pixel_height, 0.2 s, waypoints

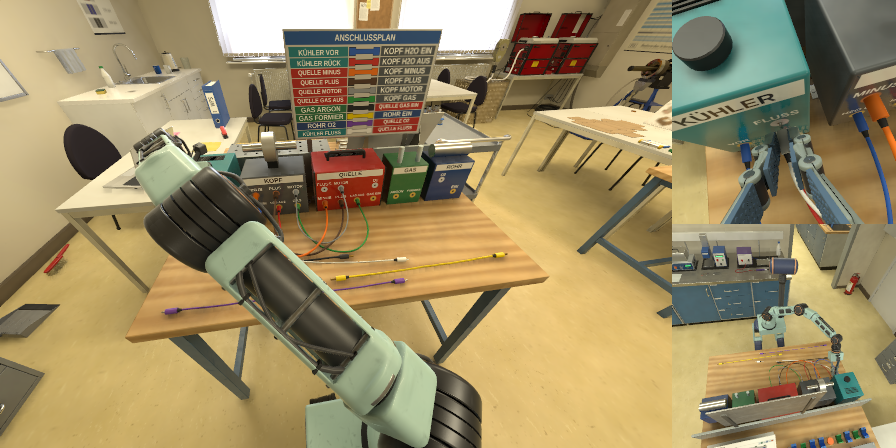R -392 425 616, -8 83 56, 99 0 14, 13. Base. Head -9 41. Camera 547, 0 66 75, 100 0 0

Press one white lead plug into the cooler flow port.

R218195121501500501487 E501500
